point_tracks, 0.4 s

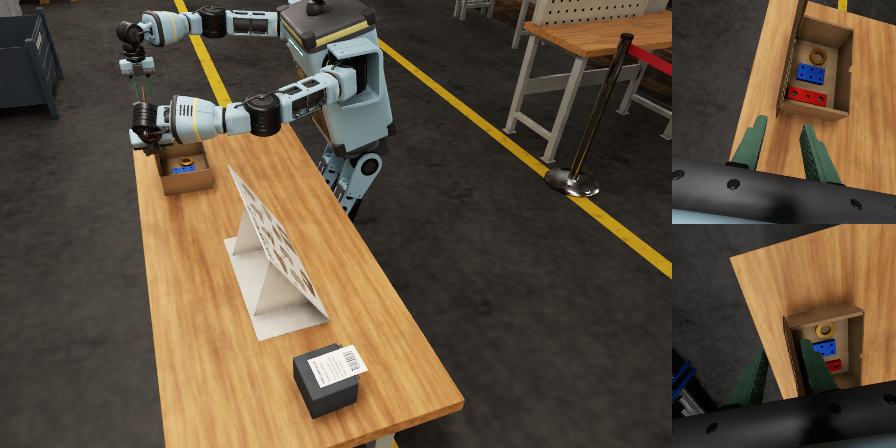R -690 -467 1797, 2 84 54, 94 -19 27, 38. L -550 -224 1527, -22 26 94, 94 -19 27, 38. Base. Camera 1810, 3 -79 -62
0: (135.3, 59.0, 1.732)
1: (134.6, 93.9, 1.789)
2: (151.4, 92.0, 1.805)
10: (149.7, 133.1, 1.414)
11: (164.5, 148.4, 1.535)
12: (144.8, 151.2, 1.519)
base: (0.000, 0.000, 0.000)

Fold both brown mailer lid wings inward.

10: (147.7, 133.5, 1.414)
11: (162.5, 148.9, 1.535)
12: (142.8, 151.6, 1.519)
